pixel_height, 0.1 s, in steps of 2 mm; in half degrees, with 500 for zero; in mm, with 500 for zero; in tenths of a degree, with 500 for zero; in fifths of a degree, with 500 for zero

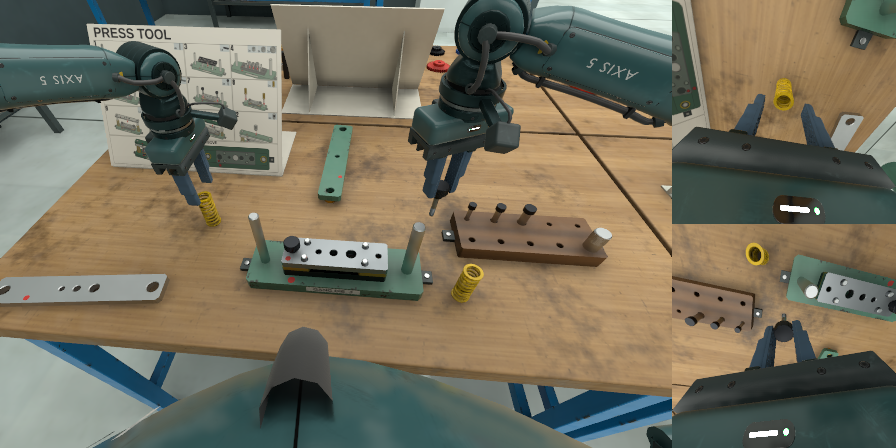R 153 303 350, 1 100 0, -94 1 -34, 24. L -251 383 436, 0 100 0, -9 0 -100, 52. Base. Head -5 48. Camera 1326, 0 74 67, 100 0 0

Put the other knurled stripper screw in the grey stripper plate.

R417190514500482501477 L198186471 B500500500
